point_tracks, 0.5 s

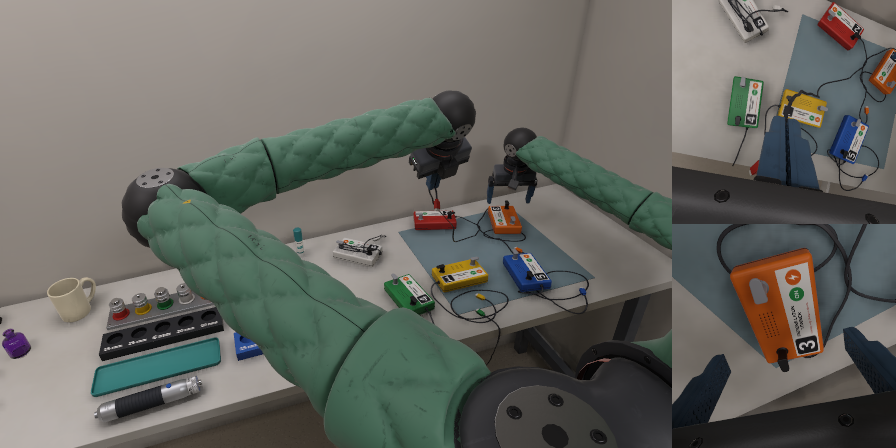R 527 -77 1426, 11 68 72, -99 0 15, 102. L 209 -89 1008, 4 49 87, 93 -34 15, 1. Camera 845, -8 -84 -54
0: (514.2, 167.6, 1.339)
1: (528.7, 197.5, 1.417)
2: (486.9, 198.0, 1.435)
10: (440.9, 146.6, 0.903)
11: (436.3, 180.0, 1.010)
12: (427.5, 183.1, 1.006)

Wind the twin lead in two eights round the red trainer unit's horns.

0: (514.2, 167.7, 1.339)
1: (528.6, 197.6, 1.417)
2: (486.8, 198.0, 1.435)
10: (451.1, 163.5, 0.871)
11: (445.4, 196.7, 0.977)
12: (436.7, 199.8, 0.974)
